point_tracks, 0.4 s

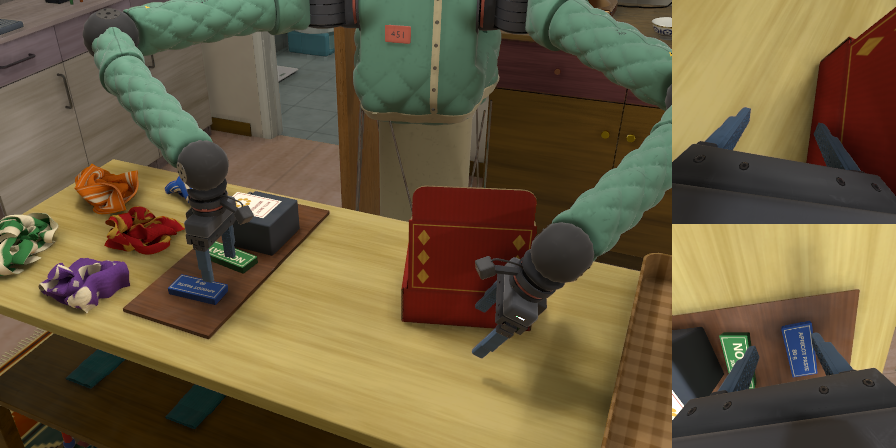R -223 75 1338, 5 85 52, -36 50 -79, 74. L 243 171 1165, -42 62 66, 20 -65 73, 90. Base. Camera 825, -4 -85 -52
0: (209.0, 207.9, 1.275)
1: (229.7, 249.0, 1.375)
2: (205.3, 276.0, 1.301)
10: (525.0, 285.3, 1.086)
11: (483.1, 301.7, 1.206)
12: (480.0, 351.8, 1.125)
base: (0.000, 0.000, 0.000)

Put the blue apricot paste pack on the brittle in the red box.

0: (185.0, 214.3, 1.275)
1: (207.6, 255.3, 1.375)
2: (181.3, 282.3, 1.301)
10: (524.8, 285.3, 1.086)
11: (482.8, 301.6, 1.206)
12: (479.7, 351.7, 1.125)
